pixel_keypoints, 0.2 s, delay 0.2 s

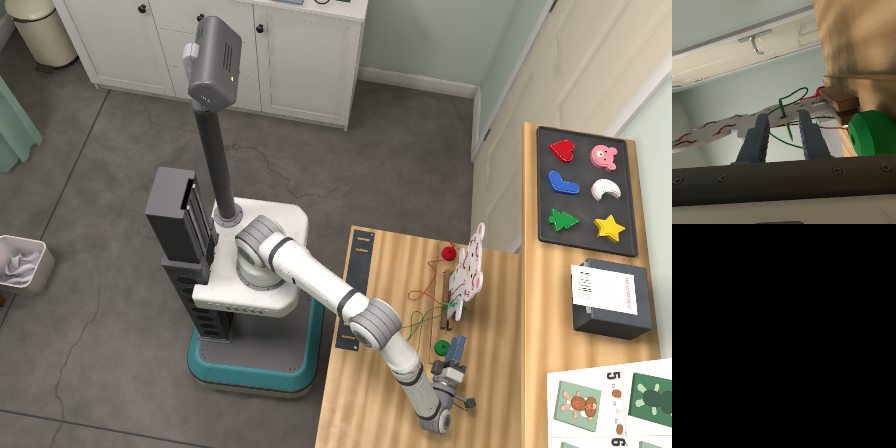R 345 331 1555, 37 -83 41, -23 35 91, 30. Base. Camera 1615, 7 -46 -89

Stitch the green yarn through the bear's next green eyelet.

R589709506599645515593653513 B500500500
